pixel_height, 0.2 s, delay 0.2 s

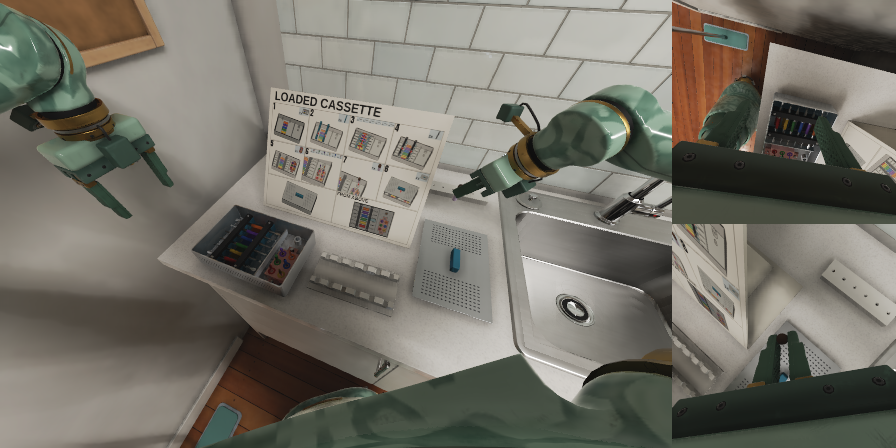R 269 317 359, -26 87 43, 84 -1 54, 11. L -346 276 301, -1 100 -1, 37 1 93, 78. Base. Head -13 50. Camera 468, 0 77 64, 100 0 0

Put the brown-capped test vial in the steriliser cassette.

R414205137499534501498 L144194191 E501500
